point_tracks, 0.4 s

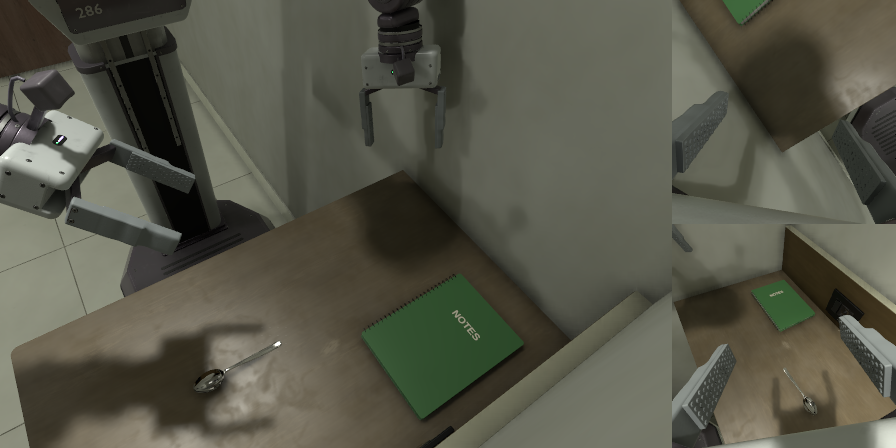R -168 -17 448, 84 36 40, 14 57 -81, 103. L 110 -141 711, 12 83 55, -94 -9 33, 104. Camera 647, 5 -61 -79
0: (44.0, 157.5, 0.400)
1: (181.4, 177.4, 0.498)
2: (162.3, 242.3, 0.398)
10: (399.9, 61.5, 0.645)
11: (365.9, 136.2, 0.731)
12: (440.8, 137.8, 0.690)

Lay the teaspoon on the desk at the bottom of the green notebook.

0: (74.7, 259.2, 0.433)
1: (189.9, 255.5, 0.531)
2: (193.7, 312.7, 0.466)
10: (400.0, 61.6, 0.645)
11: (366.0, 136.2, 0.731)
12: (440.9, 137.9, 0.691)
